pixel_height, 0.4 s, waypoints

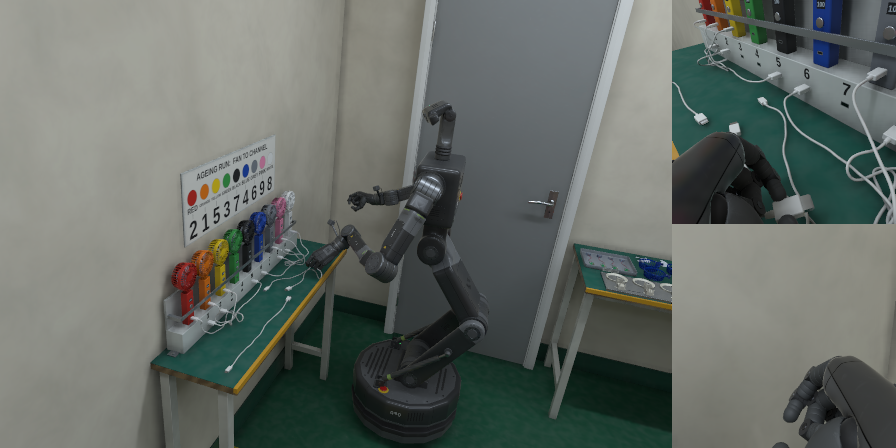R 128 863 2336, -74 66 -10, -42 -34 84, 9, tips 17 30 106, 18 64 108, 7 43 74, -10 41 66, -22 39 59. L -40 988 1905, -44 85 29, 64 7 77, 5, tips 18 -32 107, 18 -60 108, 7 -44 65, -10 -42 59, -21 -41 53. Base. Camera 1023, 3 38 92, 100 -7 0

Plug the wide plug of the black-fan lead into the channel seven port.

R348206160500500500501t500500500i500500500m500500500r500500500l501500500 L290266033506469504495t500496498i501505498m500500499r500500499l500499499 B500500500
